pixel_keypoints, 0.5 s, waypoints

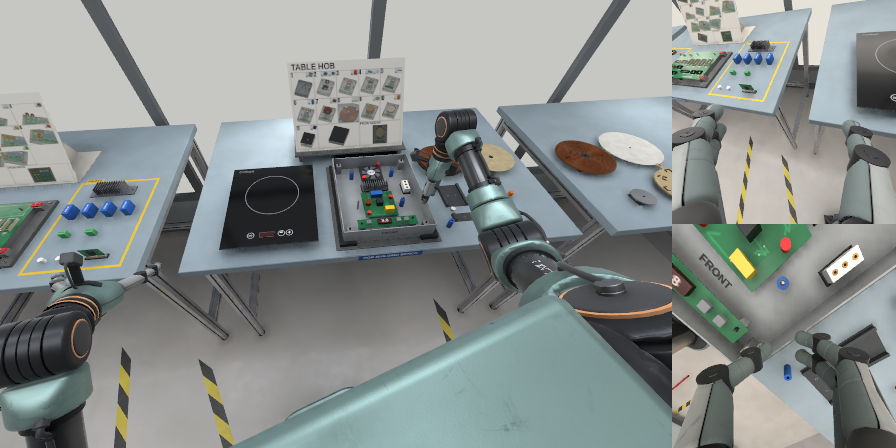R 280 -89 802, 0 61 79, 50 -69 53, 24, tips 0 -21 145, 12 20 147, -12 20 147. L -443 101 516, -42 -19 89, 91 -12 40, 126, tips 0 75 145, 12 -74 147, -12 -74 147. Base. Head -22 52. Camera 1537, 0 -61 -79

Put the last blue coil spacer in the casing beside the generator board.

R636434475623489472617469484t500500500i500500500m500500500 L250616500320564500227586500 B500500500
